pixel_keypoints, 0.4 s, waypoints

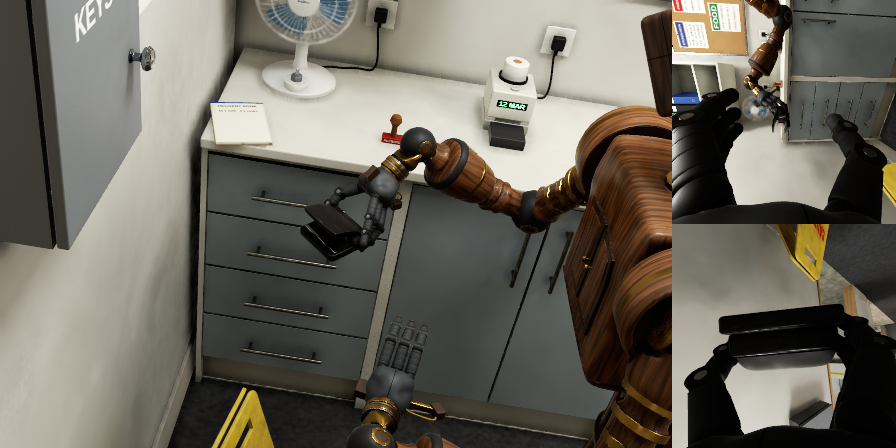R 13 0 1710, -69 72 -5, 60 53 -61, 97, tips 0 -58 146, 23 62 147, 0 56 147, -23 89 140. L 115 225 1412, 27 -49 83, -18 82 55, 101, tips 0 60 144, 23 -58 146, 0 -58 146, -23 -58 146. Camera 1949, 12 -80 -59

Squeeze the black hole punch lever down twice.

R522396523471424535485464534t500534499i500463500m500466498r500500500 L549759500t500500500i500500500m500500500r500500500
